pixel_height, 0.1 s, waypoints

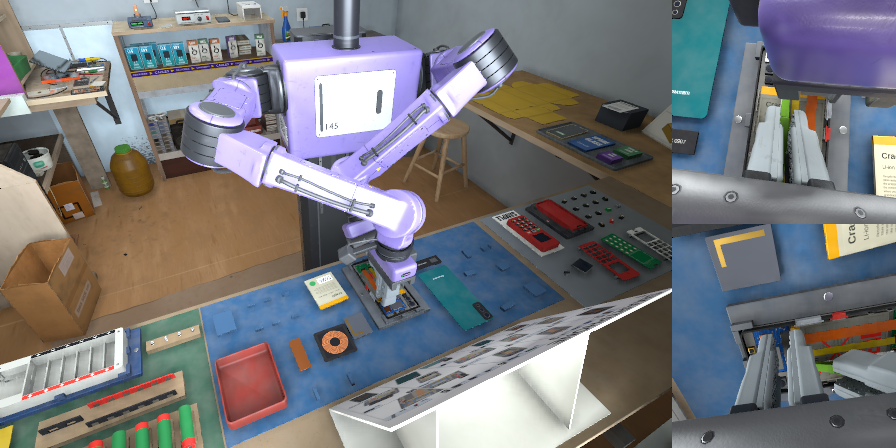R 102 578 491, -1 100 0, -41 -1 91, 13. L 102 569 550, 35 78 -52, -91 17 -37, 10. Base. Camera 618, 0 62 78, 100 0 0

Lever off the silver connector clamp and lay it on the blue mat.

R386296031500500500500 L383272044500500500490 B500500501
